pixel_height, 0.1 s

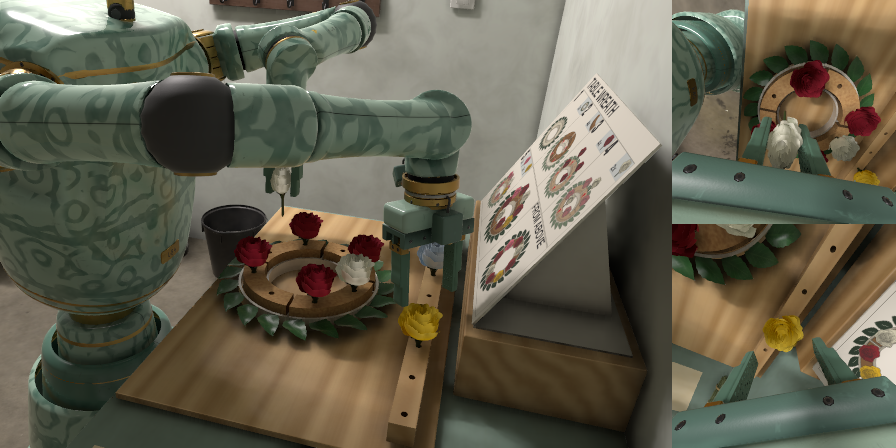R 137 386 618, 6 99 -11, 86 0 50, 70. L -72 350 856, -2 99 -11, 97 -1 -26, 32. Base. Camera 523, 2 44 90, 100 -5 0

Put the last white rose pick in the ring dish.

R425287136500500500500 L268204140500500501498 B500500500
